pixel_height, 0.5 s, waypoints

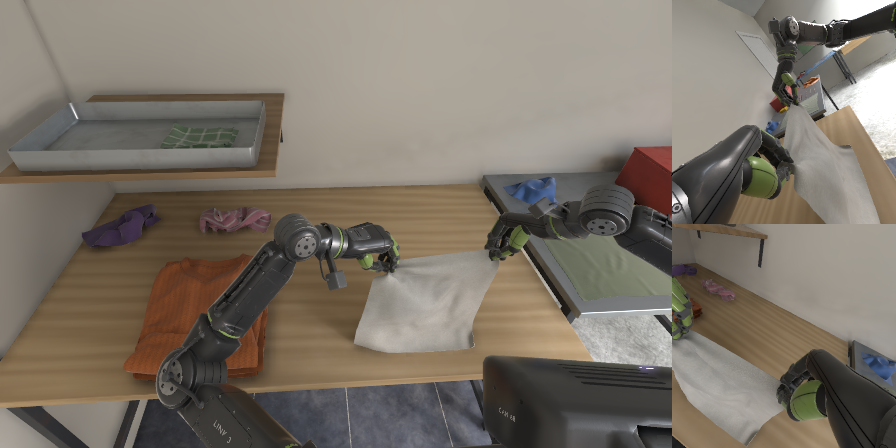R 337 528 524, -30 95 -11, -20 5 98, 0, tips 16 49 121, 19 58 126, 4 53 124, -12 51 121, -27 53 109. L 108 542 501, 38 91 16, -84 41 -37, 0, tips 15 -48 120, 23 -58 125, 4 -58 126, -12 -52 122, -28 -54 110. Base. Camera 777, 1 65 76, 100 -1 0

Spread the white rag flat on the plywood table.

R478253202499499492500t503519490i500481492m501496498r500500500l500500500 L377265189497500507501t503482490i498517493m501508496r500500500 B500500500
